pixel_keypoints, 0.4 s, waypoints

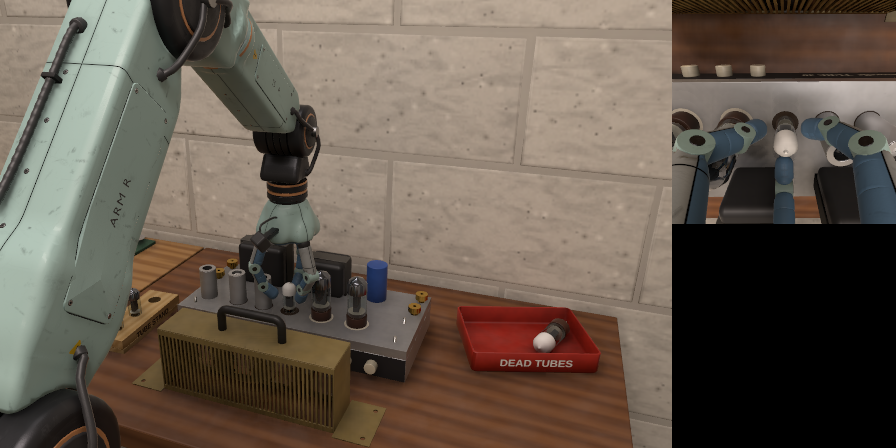R -72 100 919, 0 93 37, -63 -29 72, 36, tips 0 -26 146, 23 13 147, -22 13 147. Base. Camera 1408, 0 -93 -37

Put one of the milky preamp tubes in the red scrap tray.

R451486500462602504446585496t500504500i495498500m504497500 B500500500
